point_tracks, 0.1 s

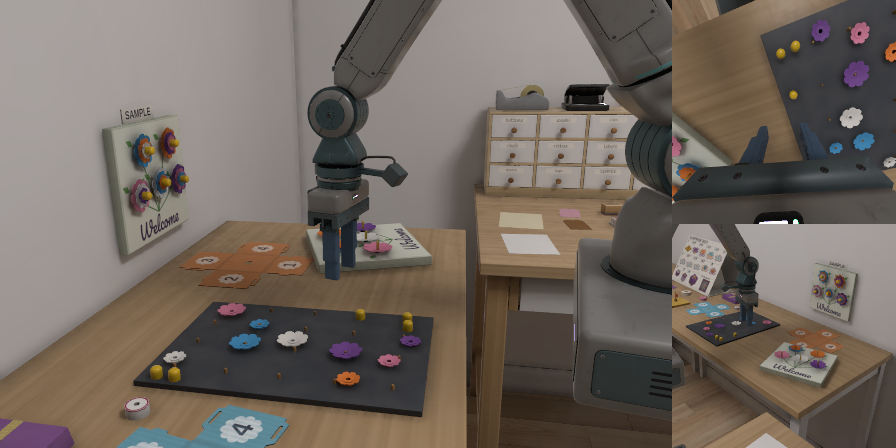R 7 61 840, 1 96 29, -43 26 -86, 45. Base. Camera 1175, -2 -96 -28
0: (338.6, 184.7, 0.806)
1: (348.7, 257.0, 0.868)
2: (330.0, 271.3, 0.812)
base: (0.000, 0.000, 0.000)

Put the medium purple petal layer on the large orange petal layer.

0: (340.0, 197.9, 0.751)
1: (349.8, 273.9, 0.814)
2: (331.6, 290.7, 0.757)
